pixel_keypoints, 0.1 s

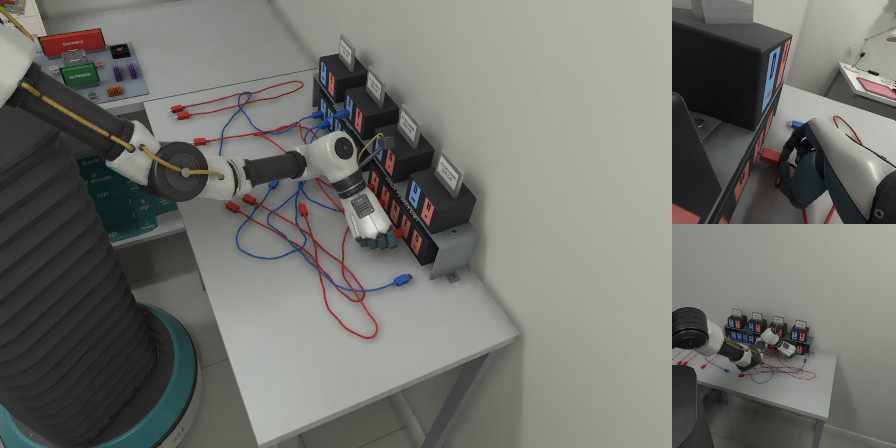R 106 37 1064, 33 57 76, 34 68 -65, 0, tips 16 37 106, 20 52 108, 7 45 63, -10 43 56, -22 41 51. Base. Camera 825, 6 -66 -75

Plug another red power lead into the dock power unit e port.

R537470500551516500555526500t502511494i501489493m500500500r500500500l501500501 B500500500
